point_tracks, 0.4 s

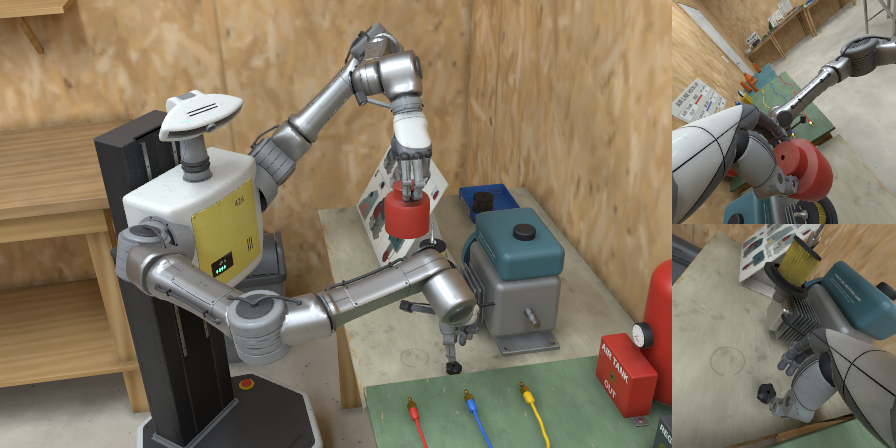R 245 255 1482, 6 87 50, 39 -48 79, 43, tips 14 21 134, 25 80 135, 7 80 135, -11 44 72. L 143 -72 1436, 5 87 49, -16 -48 86, 46, tips 13 -18 134, 26 -80 135, 7 -80 135, -11 -47 60. Base. Camera 1045, -5 -86 -50
0: (455.0, 299.1, 1.423)
1: (449.4, 355.8, 1.458)
2: (457.4, 337.0, 1.507)
3: (0.014, 0.021, 0.134)
4: (0.025, 0.080, 0.135)
5: (0.007, 0.080, 0.135)
6: (-0.011, 0.044, 0.072)
10: (406.2, 131.2, 1.377)
11: (402.4, 180.0, 1.465)
12: (410.5, 194.3, 1.408)
13: (0.013, -0.018, 0.134)
14: (0.026, -0.080, 0.135)
15: (0.007, -0.080, 0.135)
16: (-0.011, -0.047, 0.060)
base: (0.000, 0.000, 0.000)

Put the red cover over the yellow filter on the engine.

0: (455.1, 299.1, 1.423)
1: (449.4, 355.8, 1.458)
2: (457.5, 336.9, 1.508)
3: (0.013, 0.021, 0.134)
4: (0.026, 0.080, 0.135)
6: (-0.011, 0.043, 0.072)
10: (432.9, 131.6, 1.427)
11: (429.6, 179.7, 1.509)
12: (433.8, 190.9, 1.465)
13: (0.014, -0.036, 0.131)
14: (0.025, -0.071, 0.134)
15: (0.006, -0.070, 0.132)
